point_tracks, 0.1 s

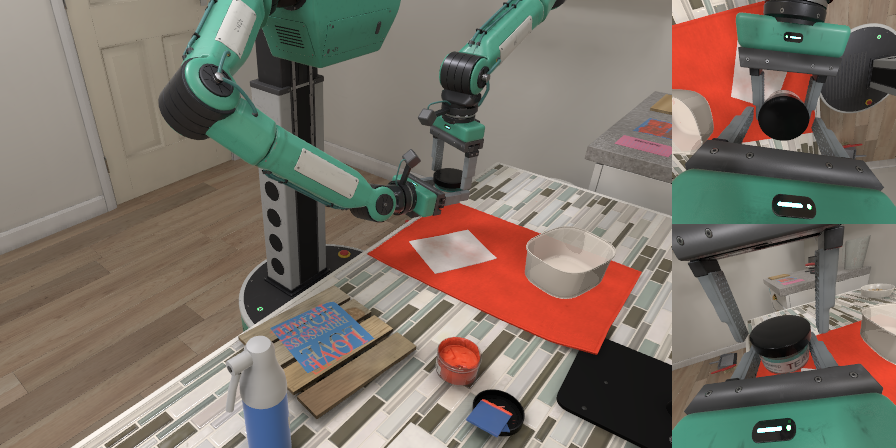R 244 -75 1105, 84 -16 52, 53 44 -72, 65. L 239 -105 1085, 0 85 53, -46 -47 76, 87. Camera 1416, 0 -85 -53
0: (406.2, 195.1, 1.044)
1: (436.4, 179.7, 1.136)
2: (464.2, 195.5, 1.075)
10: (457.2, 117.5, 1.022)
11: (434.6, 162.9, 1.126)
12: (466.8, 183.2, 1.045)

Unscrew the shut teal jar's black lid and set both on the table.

0: (406.3, 195.0, 1.044)
1: (438.0, 180.5, 1.133)
2: (462.5, 194.4, 1.078)
10: (456.9, 117.4, 1.022)
11: (446.5, 163.2, 1.124)
12: (454.0, 182.5, 1.047)
